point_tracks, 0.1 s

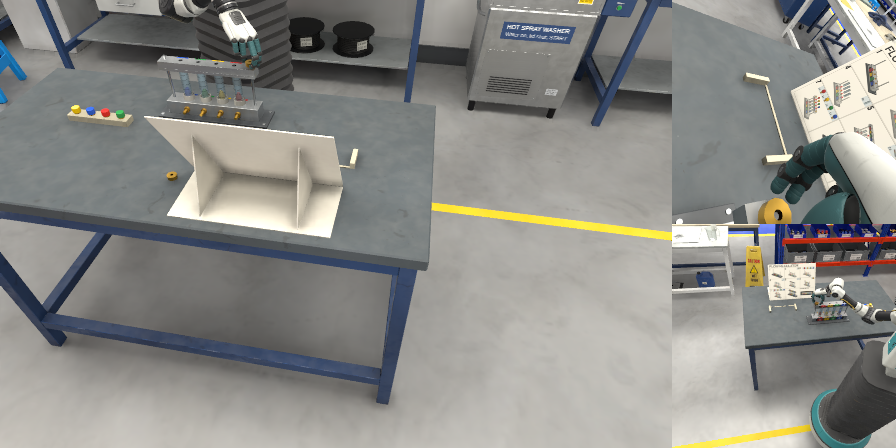R -252 -475 1329, -1 70 71, 64 55 -53, 35, tips 15 22 124, 24 72 125, 6 72 125, -10 40 66, -22 39 60. Base. Camera 1663, 1 -70 -71
0: (242.9, 17.6, 1.243)
1: (243.2, 56.4, 1.343)
2: (253.5, 63.2, 1.314)
3: (0.015, 0.022, 0.124)
4: (0.024, 0.072, 0.125)
5: (0.006, 0.072, 0.125)
6: (-0.010, 0.040, 0.066)
7: (-0.022, 0.039, 0.060)
base: (0.000, 0.000, 0.000)

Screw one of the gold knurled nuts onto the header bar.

0: (246.6, 18.3, 1.242)
1: (246.4, 57.1, 1.342)
2: (257.2, 63.8, 1.313)
4: (0.024, 0.071, 0.126)
6: (-0.010, 0.040, 0.065)
7: (-0.021, 0.039, 0.060)
